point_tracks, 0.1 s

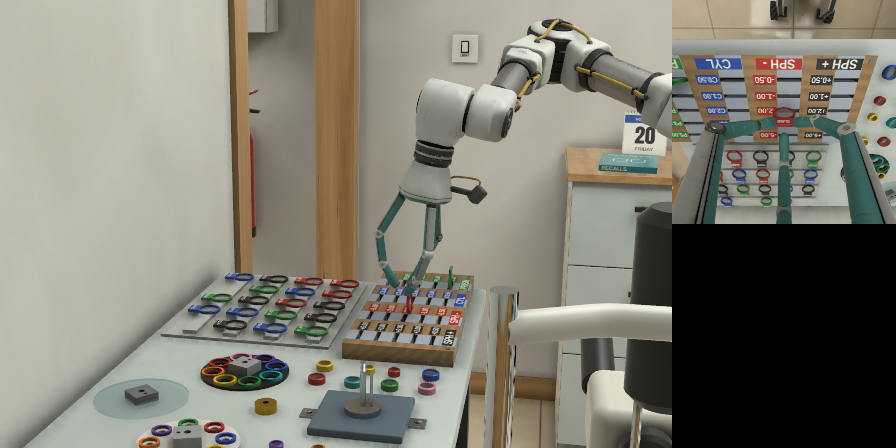R 109 96 1542, -19 94 28, -66 9 -74, 21, tips 0 -19 199, 16 10 200, -11 6 198. Base. Camera 542, 0 -97 -24
0: (419.1, 212.0, 1.509)
1: (410.7, 281.0, 1.557)
2: (395.3, 284.3, 1.527)
3: (0.000, -0.019, 0.199)
4: (0.016, 0.010, 0.200)
5: (-0.011, 0.006, 0.198)
base: (0.000, 0.000, 0.000)

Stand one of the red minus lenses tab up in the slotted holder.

0: (445.0, 213.0, 1.493)
1: (433.5, 283.4, 1.536)
2: (423.8, 285.6, 1.517)
3: (0.000, -0.014, 0.198)
4: (0.011, 0.004, 0.198)
